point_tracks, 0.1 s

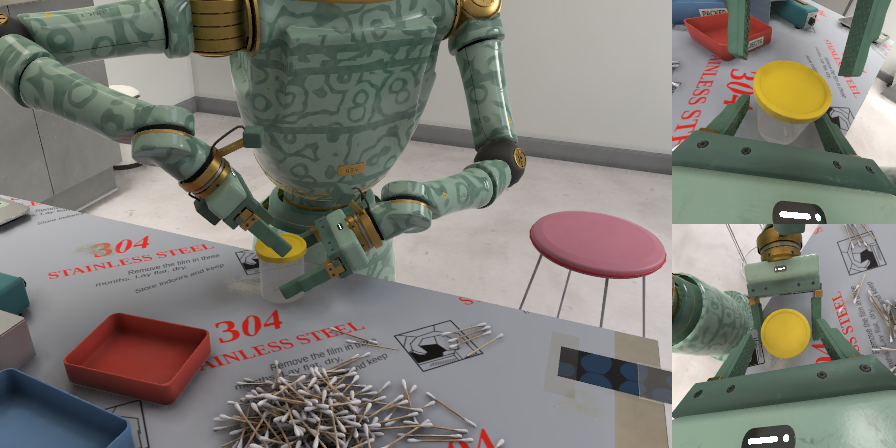R -92 11 857, 60 58 55, 34 43 -84, 86. L -78 72 894, -88 47 2, -21 -45 87, 91. Camera 1134, 0 -89 -46
0: (212.7, 179.5, 0.791)
1: (263.0, 215.3, 0.901)
2: (281.4, 247.6, 0.812)
10: (353.5, 233.6, 0.891)
11: (278.9, 252.3, 0.942)
12: (289.0, 290.6, 0.846)

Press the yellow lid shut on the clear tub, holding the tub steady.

0: (193.6, 161.1, 0.771)
1: (247.5, 200.0, 0.881)
2: (264.6, 231.5, 0.792)
10: (364.8, 226.7, 0.890)
11: (289.5, 245.7, 0.941)
12: (300.8, 283.3, 0.845)
